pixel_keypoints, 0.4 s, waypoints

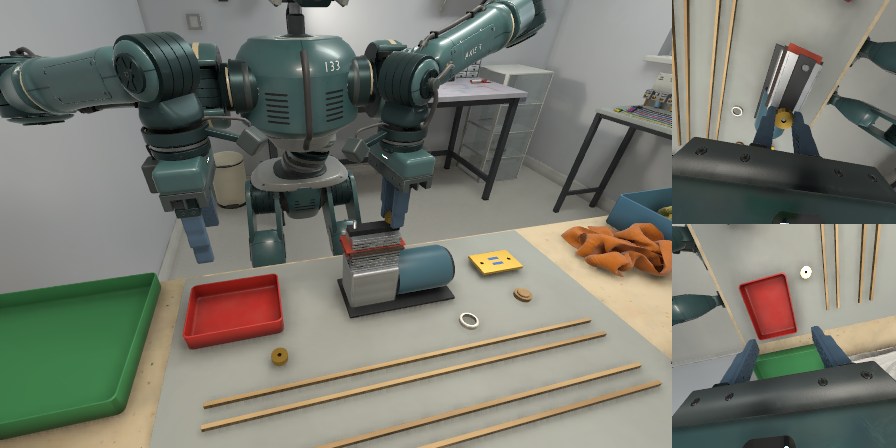R -177 15 442, 1 83 56, 22 55 -81, 74. L 94 -15 534, 0 83 56, -36 -53 77, 23. Base. Camera 1279, 0 -83 -56

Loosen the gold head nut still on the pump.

R347391499 L564382496553473506560498486 B500500500
